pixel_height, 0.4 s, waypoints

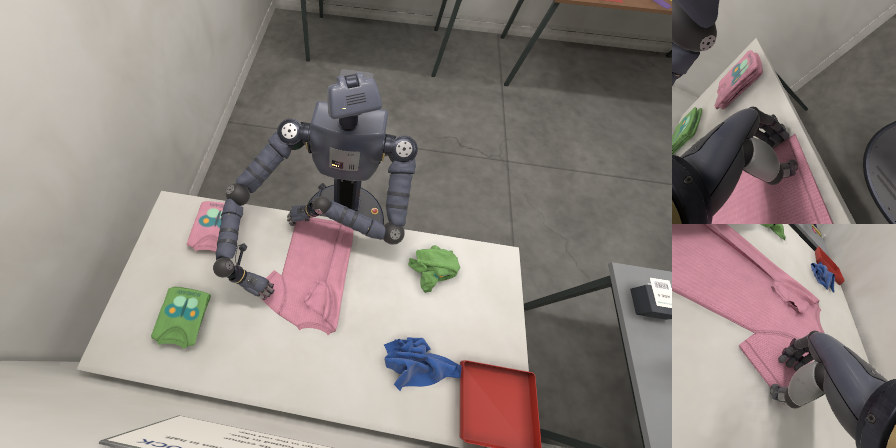R -295 1282 301, 3 100 -1, 94 -3 -34, 36, tips 15 21 124, 21 72 125, 4 73 125, -13 73 122, -28 76 109. L -155 1283 617, -2 100 0, 98 2 -17, 35, tips 15 -22 124, 21 -72 125, 4 -72 125, -13 -73 122, -28 -75 109. Base. Camera 1298, 0 91 42, 100 -1 0

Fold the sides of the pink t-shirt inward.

R263286014500500500494t500506499i500497499m500498499r500494500l501494500 L300218014500500500496t500498500i500502500m500502500r500504500l500504500 B500500500
